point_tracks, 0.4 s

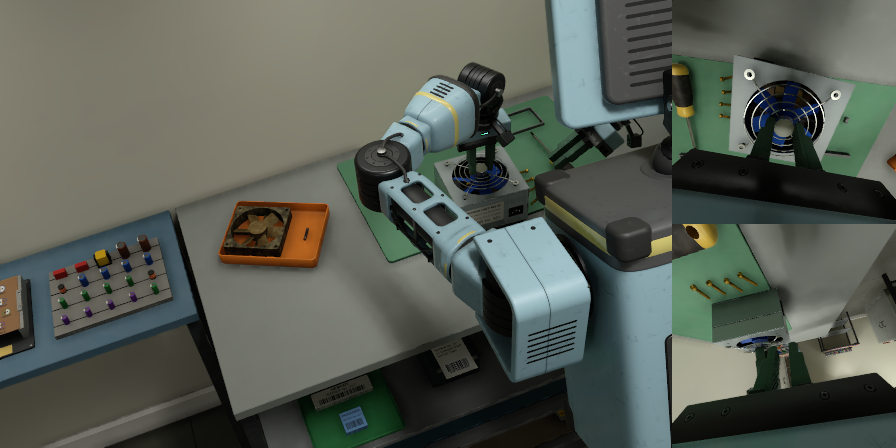R 447 -130 1562, -70 62 35, 25 67 -70, 15. L 303 -122 1620, 13 69 71, -96 26 -7, 26. Base. Camera 1235, -13 -69 -71
0: (605.4, 118.8, 1.520)
1: (552.7, 153.3, 1.574)
2: (560.4, 163.9, 1.550)
10: (479.8, 120.0, 1.534)
11: (469.4, 167.6, 1.618)
12: (490.1, 162.0, 1.621)
base: (0.000, 0.000, 0.000)

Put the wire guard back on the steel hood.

0: (605.4, 118.7, 1.520)
1: (552.8, 153.3, 1.574)
2: (560.4, 163.9, 1.550)
10: (479.8, 121.8, 1.537)
11: (470.7, 168.8, 1.621)
12: (487.8, 164.2, 1.624)
